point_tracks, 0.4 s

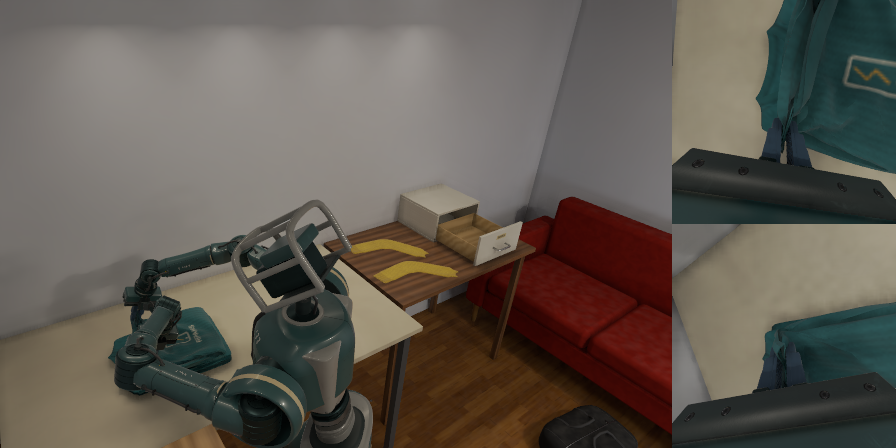R -685 315 1574, -43 78 45, 79 8 61, 8. L -575 404 1418, -43 78 46, 78 7 62, 9. Base. Camera 1944, 5 -89 -46
0: (143.3, 290.0, 1.520)
1: (130.5, 315.3, 1.565)
2: (139.1, 314.9, 1.583)
10: (158.4, 328.1, 1.363)
11: (153.1, 353.7, 1.427)
12: (143.5, 354.7, 1.409)
base: (0.000, 0.000, 0.000)

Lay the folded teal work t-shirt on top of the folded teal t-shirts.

0: (139.6, 297.6, 1.523)
1: (126.6, 322.4, 1.568)
2: (134.3, 322.2, 1.584)
10: (153.6, 336.3, 1.365)
11: (147.4, 361.7, 1.427)
12: (139.1, 362.5, 1.412)
